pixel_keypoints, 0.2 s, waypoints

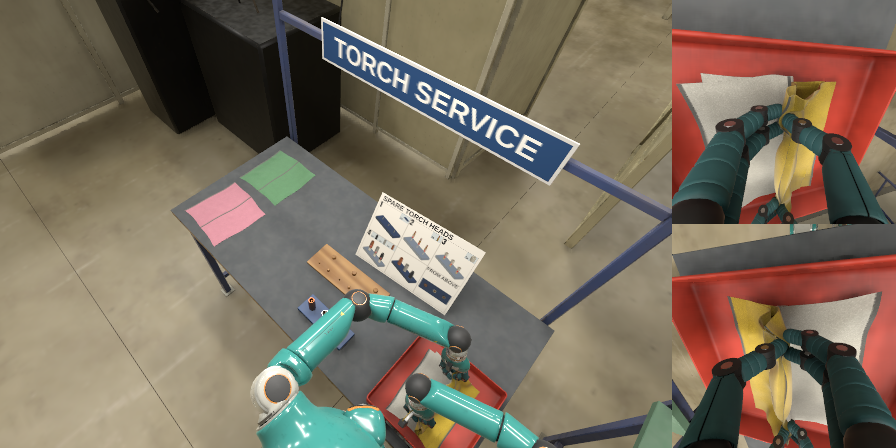R 259 595 1120, 17 70 69, -69 -42 59, 0, tips 0 -5 142, 12 7 144, -12 6 145. L 386 493 1193, 17 71 68, 69 41 -60, 0, tips 0 6 146, 12 -8 147, -12 -6 148. Base. Camera 2166, 0 -58 -82

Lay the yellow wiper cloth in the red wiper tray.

R579761499583785498578779498t500517490i500486493m500486493 L616693498618723496610714501t500473484i500523489m500523488 B500500500
